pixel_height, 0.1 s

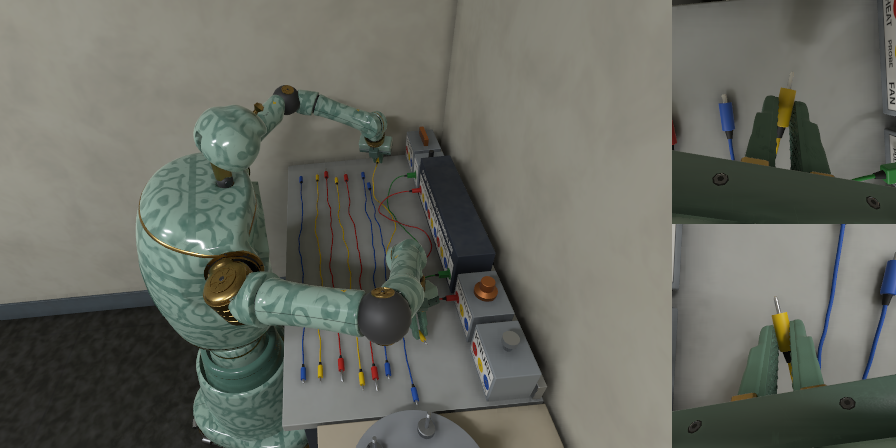R 145 934 589, 16 92 -36, -92 0 -40, 12. L 93 916 1313, 11 92 38, 96 0 -27, 11. Base. Camera 989, -5 68 73, 100 7 0

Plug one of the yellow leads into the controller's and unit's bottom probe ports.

R422324071500473500488 L382162081499528501489 B500500500
